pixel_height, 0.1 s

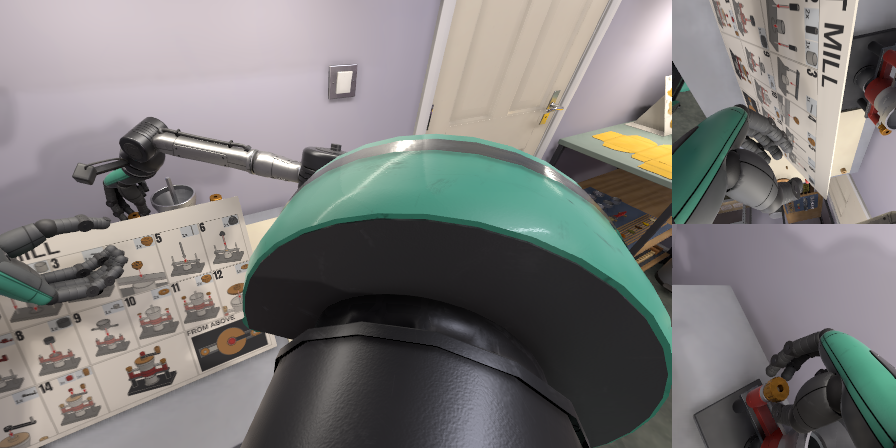R -421 412 527, -3 100 0, -89 -3 45, 24, tips 7 26 125, 32 63 126, 11 69 125, -10 41 62, -22 41 56. L -301 282 303, 53 17 83, 4 -98 18, 30, tips 15 -24 124, 21 -69 126, 4 -69 125, -12 -70 122, -28 -72 109. Base. Head -73 38. Camera 565, 3 62 78, 100 -4 0

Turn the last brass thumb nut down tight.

R134214153500500500478t505514497i495492498m500491498r500500499l501500500 L102239283500500500501t500500500i500501500m500500500l500500500
